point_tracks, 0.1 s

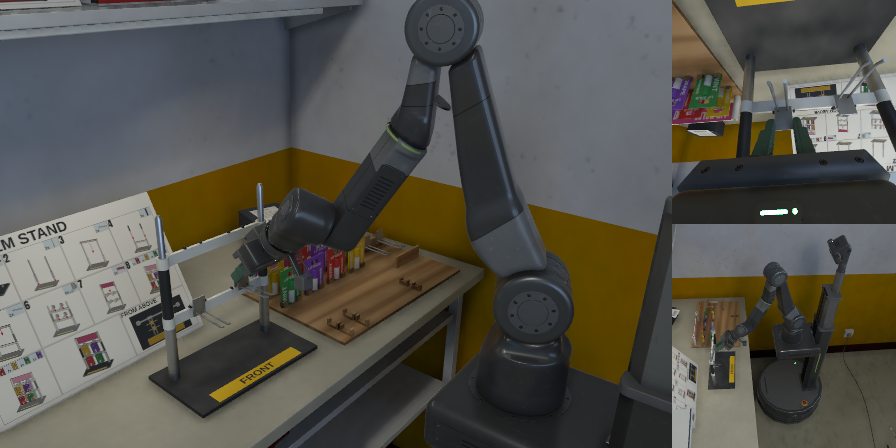R -171 91 1180, -53 46 71, -66 29 -69, 25. Base. Camera 708, 1 -92 -38
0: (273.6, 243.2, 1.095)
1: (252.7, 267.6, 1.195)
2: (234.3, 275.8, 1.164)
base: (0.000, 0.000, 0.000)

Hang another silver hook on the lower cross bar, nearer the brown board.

0: (271.1, 242.9, 1.100)
1: (245.4, 269.3, 1.192)
2: (237.2, 273.0, 1.178)
